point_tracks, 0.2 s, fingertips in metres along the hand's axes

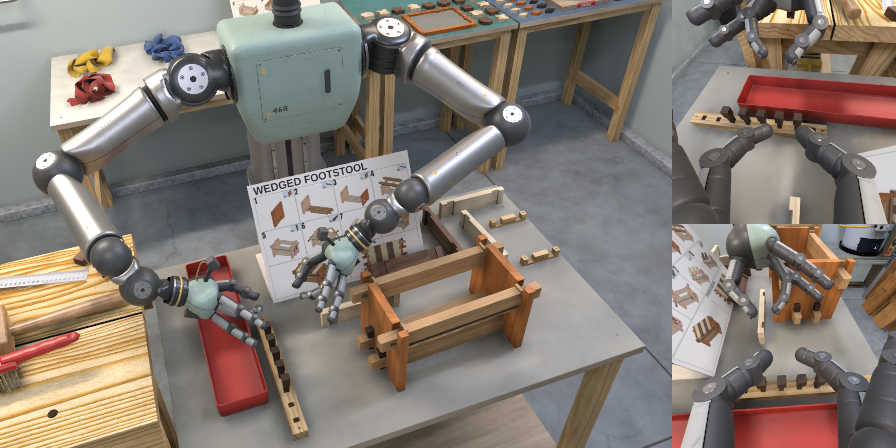R -173 163 1279, 88 19 45, 29 53 -79, 22, tips 0 -21 145, 23 101 131, 0 19 146, -23 102 129. L -73 140 1338, -74 67 4, -42 -51 75, 22, tips 0 21 145, 23 -102 129, 0 -19 146, -23 -102 129. Base. Camera 1995, -3 -76 -65
0: (196.4, 293.2, 1.226)
1: (250.6, 294.7, 1.296)
2: (254.3, 307.5, 1.263)
3 thumb: (0.000, -0.021, 0.145)
4 index: (0.023, 0.101, 0.131)
5 middle: (0.000, 0.019, 0.146)
6 ring: (-0.023, 0.102, 0.129)
10: (342.4, 250.2, 1.334)
11: (298.2, 281.4, 1.354)
12: (305.4, 292.6, 1.323)
13 thumb: (0.000, 0.021, 0.145)
14 index: (0.023, -0.102, 0.129)
15 middle: (0.000, -0.019, 0.146)
16 ring: (-0.023, -0.102, 0.129)
base: (0.000, 0.000, 0.000)

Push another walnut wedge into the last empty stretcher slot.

0: (196.4, 293.2, 1.226)
1: (250.6, 294.8, 1.296)
2: (254.3, 307.6, 1.263)
4 index: (0.023, 0.104, 0.128)
10: (325.7, 265.2, 1.351)
11: (283.0, 296.5, 1.373)
12: (289.9, 307.9, 1.342)
13 thumb: (0.000, 0.020, 0.144)
